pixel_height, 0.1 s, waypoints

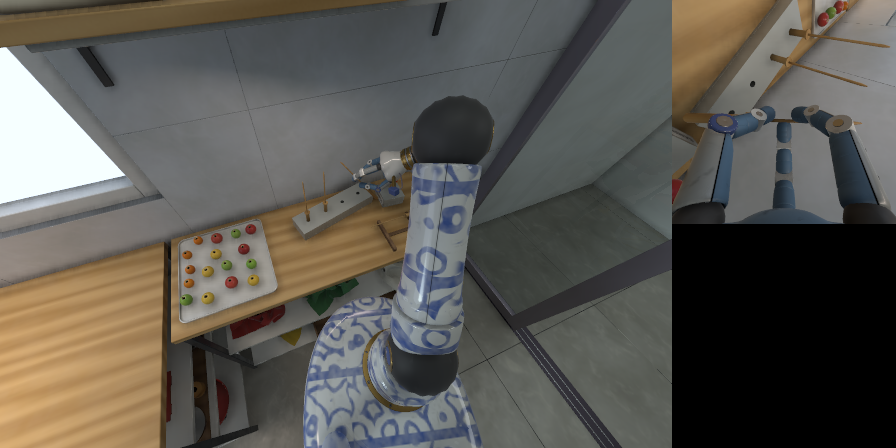R 74 536 557, -77 62 17, -50 -74 44, 14, tips 0 -20 146, 16 9 147, -6 4 145. Base. Camera 698, 0 81 58, 100 0 0

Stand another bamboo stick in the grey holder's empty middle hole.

R350172176500505536486t500501500i497500500m504498498 B500500500
